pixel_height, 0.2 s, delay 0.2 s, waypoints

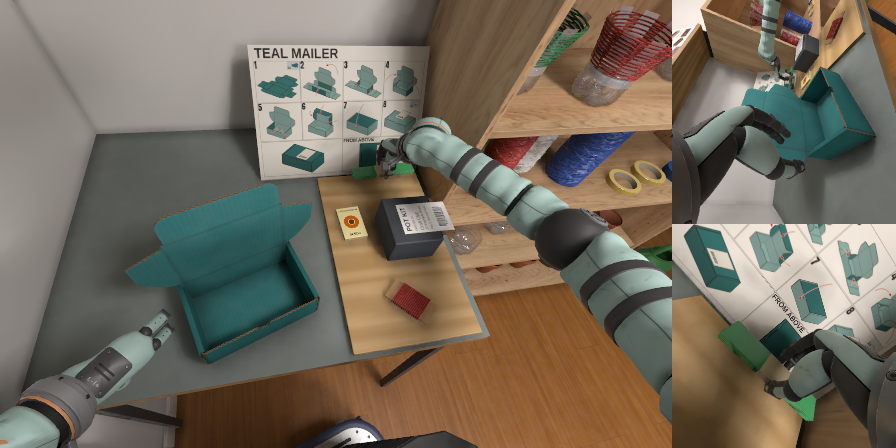R 186 591 579, 0 100 2, -26 -2 96, 25, tips 13 19 105, 17 56 105, 3 57 105. L -200 483 118, -17 88 45, -63 26 -73, 36, tips 12 -15 104, 18 -64 106, 3 -64 105. Base. Camera 654, 9 82 56, 99 -11 0

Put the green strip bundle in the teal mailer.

R386158095500500500485t501517496i500490497m500494498 L146342171500501500501t500500500i500499500m500500501 B500500500
